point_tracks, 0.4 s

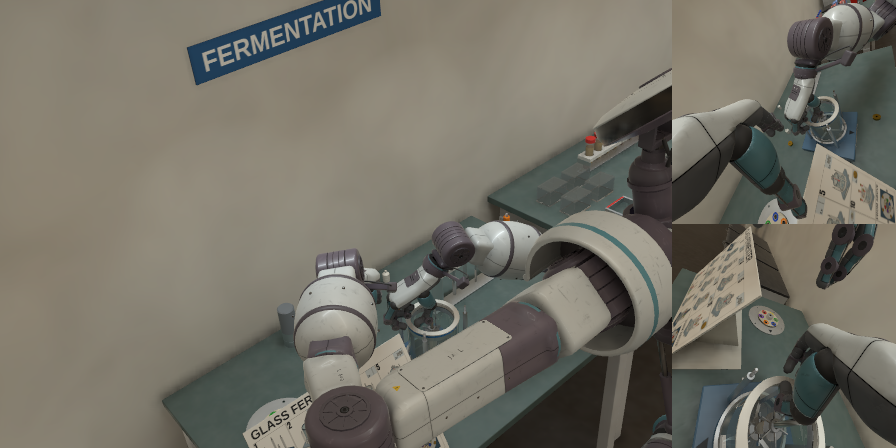R 185 256 1748, 11 81 57, -99 14 -2, 6, tips 24 39 133, 26 77 135, 8 54 93. L 74 210 1567, 11 83 55, -18 56 -81, 119, tips 22 14 152, 31 -129 154, 6 -130 154. Base. Camera 1378, -12 -82 -55
0: (407.0, 289.2, 1.679)
1: (414.5, 325.1, 1.748)
2: (404.2, 326.6, 1.748)
3: (0.024, 0.039, 0.133)
4: (0.026, 0.077, 0.135)
5: (0.008, 0.054, 0.093)
10: (363.5, 274.6, 1.501)
11: (363.7, 338.6, 1.511)
12: (372.4, 296.8, 1.623)
13: (0.022, 0.014, 0.152)
14: (0.031, -0.129, 0.154)
15: (0.006, -0.130, 0.154)
base: (0.000, 0.000, 0.000)

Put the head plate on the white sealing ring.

0: (406.9, 287.3, 1.676)
1: (414.4, 323.3, 1.745)
2: (404.1, 324.8, 1.744)
4: (0.026, 0.077, 0.136)
5: (0.008, 0.055, 0.092)
10: (363.3, 274.6, 1.501)
11: (363.6, 338.4, 1.511)
12: (372.2, 296.9, 1.623)
13: (0.021, 0.011, 0.153)
14: (0.034, -0.123, 0.155)
15: (0.009, -0.127, 0.154)
